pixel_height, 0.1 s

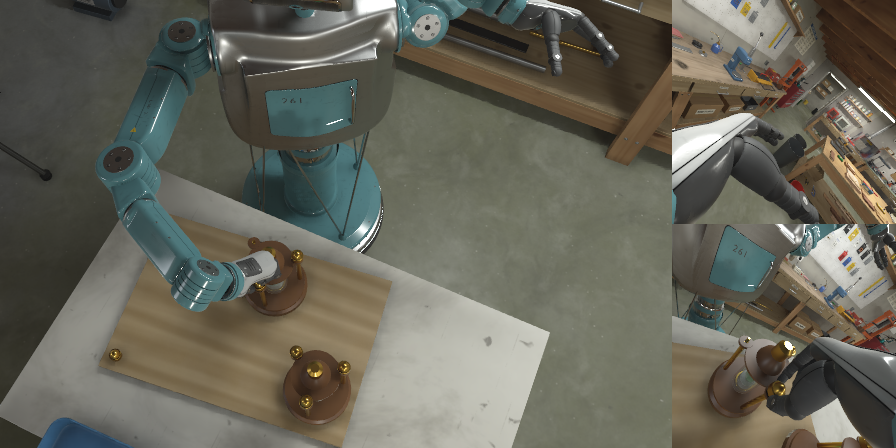R -140 1267 456, 0 100 0, 82 0 57, 11, tips 15 28 125, 16 64 126, 6 44 74. L 410 937 720, 37 15 -92, -89 -23 -40, 96, tips 15 12 123, 21 -106 124, 4 -106 125. Camera 1437, 0 91 42, 100 0 0

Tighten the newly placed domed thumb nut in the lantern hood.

R258281170500500500489t502515496i502486496m500500497 L583062499
